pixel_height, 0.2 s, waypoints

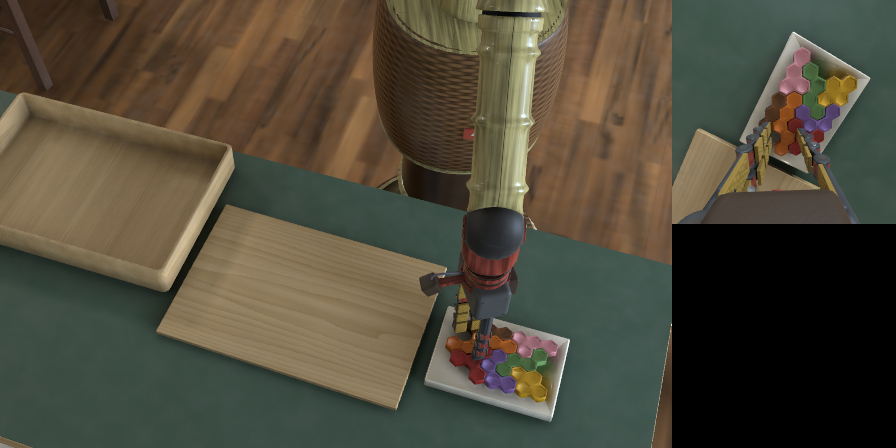R 196 1296 767, 0 100 0, 20 0 -98, 41. Camera 1350, -1 80 61, 100 1 0

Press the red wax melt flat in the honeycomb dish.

R474329069500500500500
